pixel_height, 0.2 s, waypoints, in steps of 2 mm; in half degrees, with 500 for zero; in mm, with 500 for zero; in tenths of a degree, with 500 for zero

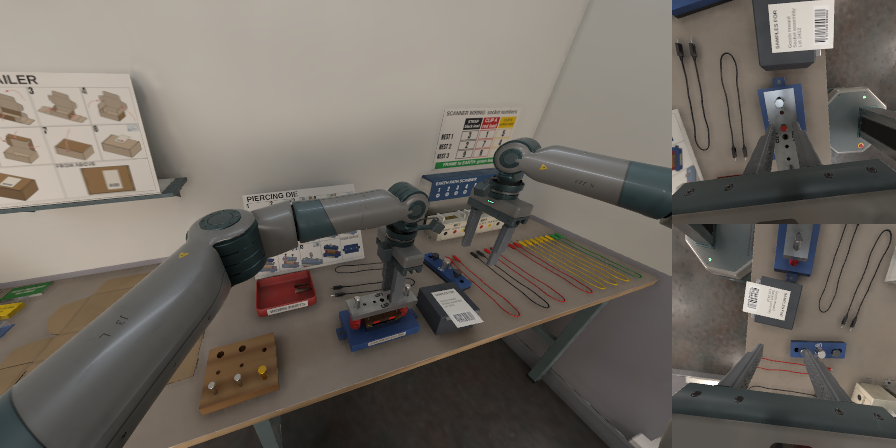R 395 377 498, 0 100 0, -29 0 96, 76. L 142 452 419, 0 100 0, 29 0 -96, 31. Base. Camera 1376, 0 50 86, 100 0 0

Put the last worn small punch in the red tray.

R478250499 L389293458500500500500 B500500500
